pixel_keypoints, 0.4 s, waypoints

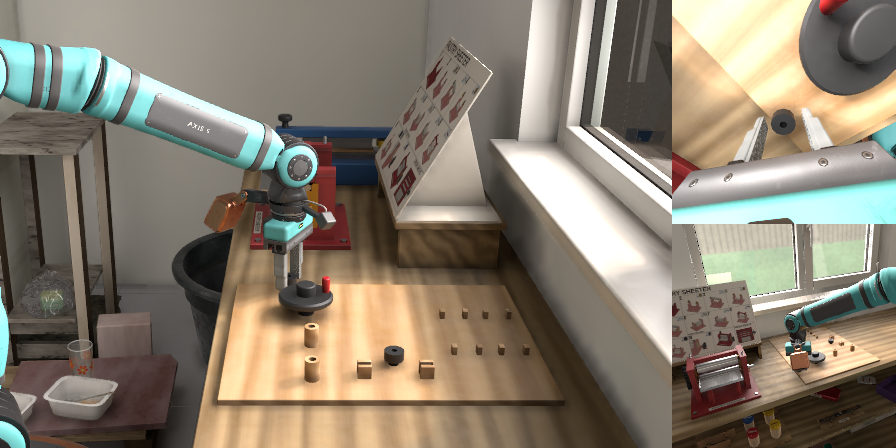R -87 99 1576, -2 93 35, -39 32 -86, 48. Base. Camera 1459, 2 -94 -35

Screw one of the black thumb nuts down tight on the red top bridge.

R452488500456575489449584511 B500500500
